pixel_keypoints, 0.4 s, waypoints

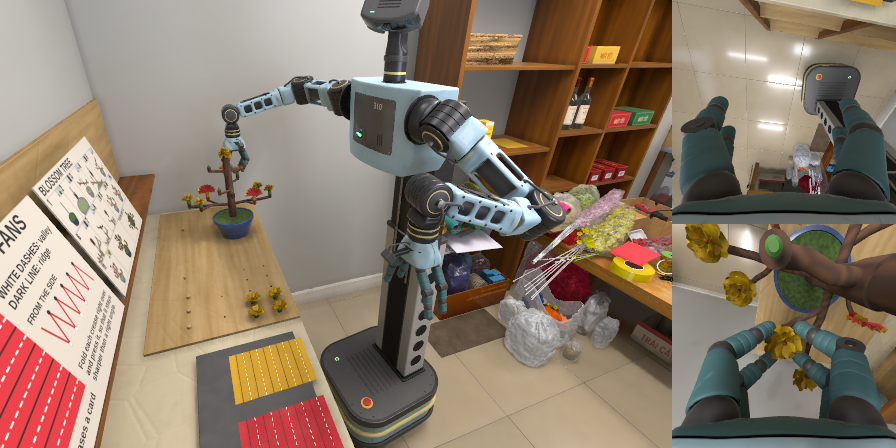R -415 -233 1451, -2 88 47, -81 26 -53, 17, tips 19 -16 130, 19 18 130, -19 17 130, -19 -15 130. L 164 142 732, -2 88 47, -49 -42 77, 112, tips 19 66 131, 19 -66 131, -19 -66 131, -19 66 131. Base. Camera 751, 2 -88 -47

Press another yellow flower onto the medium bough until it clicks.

R397374501407415503395418499t500495500i500505500m500505500r500495500 L583526500557574500598627500 B500500500
